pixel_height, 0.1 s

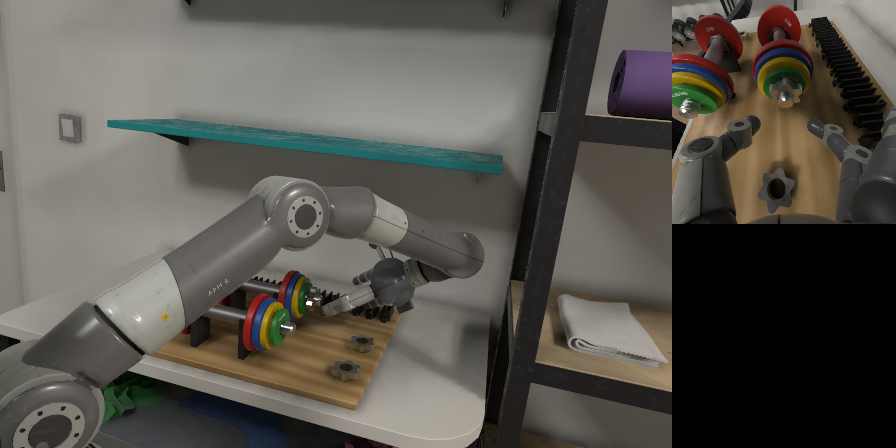R 42 429 1003, -79 56 26, 40 14 91, 64, tips 0 -44 176, 30 124 157, 0 43 178, -30 125 157. Base. Camera 522, 2 24 97, 100 -9 0

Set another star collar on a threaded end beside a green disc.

R343307089496504483501t500500500i500500500m500500500r500500500 B500500500
